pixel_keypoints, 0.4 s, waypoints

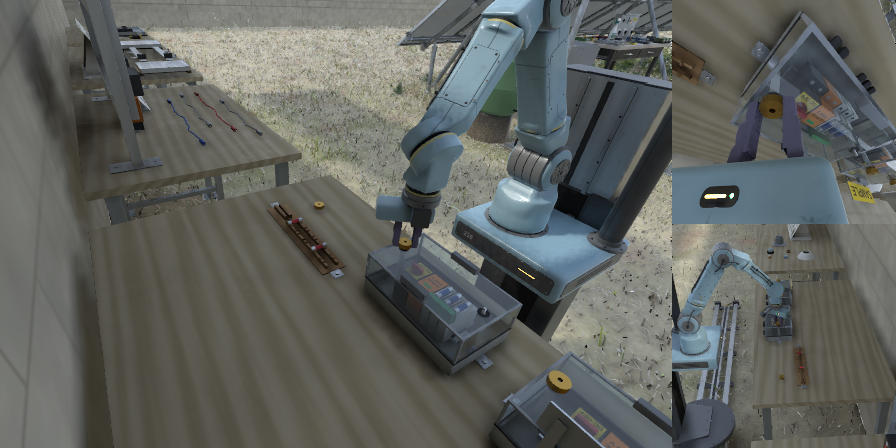R 148 33 708, -5 83 56, 100 9 -4, 24. Base. Camera 524, 5 -83 -56

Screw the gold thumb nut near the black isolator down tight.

R584447491566521505580534477 B500500500
